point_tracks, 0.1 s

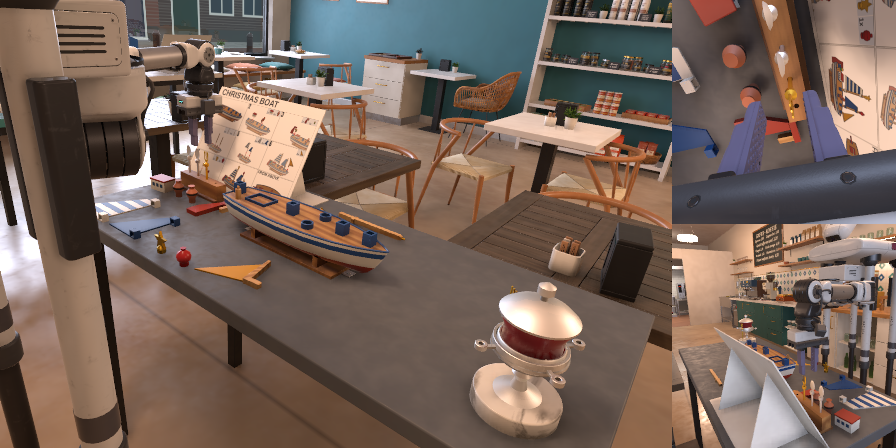R -366 -228 1311, -8 92 39, 66 -25 71, 32. Base. Camera 502, 8 -91 -40
0: (199.0, 94.1, 1.264)
1: (192.0, 140.4, 1.292)
2: (208.4, 138.0, 1.329)
base: (0.000, 0.000, 0.000)

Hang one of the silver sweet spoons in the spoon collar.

0: (195.5, 93.1, 1.278)
1: (188.5, 138.9, 1.307)
2: (204.7, 136.5, 1.345)
